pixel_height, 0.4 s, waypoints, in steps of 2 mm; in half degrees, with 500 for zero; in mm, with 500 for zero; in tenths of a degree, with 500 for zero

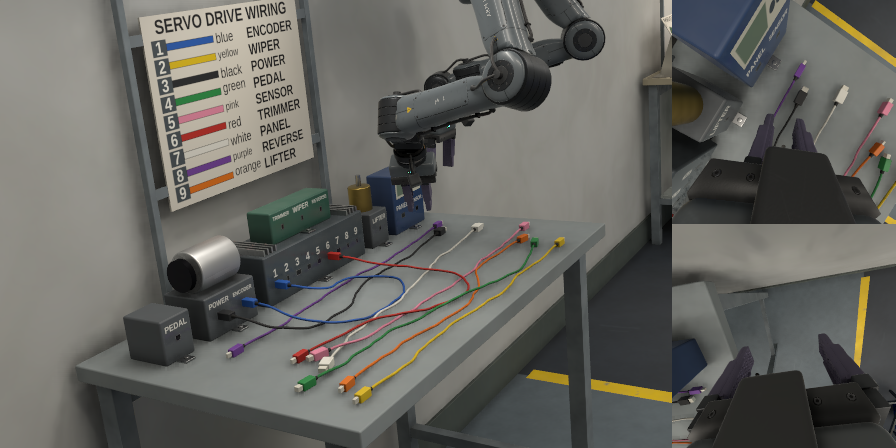R 212 504 2281, -8 100 4, 54 1 84, 94. L 128 501 1913, 10 91 41, 97 0 -23, 29. Base. Camera 1411, -3 27 96, 99 11 0

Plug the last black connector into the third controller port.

R439165454 L437213435501527500500
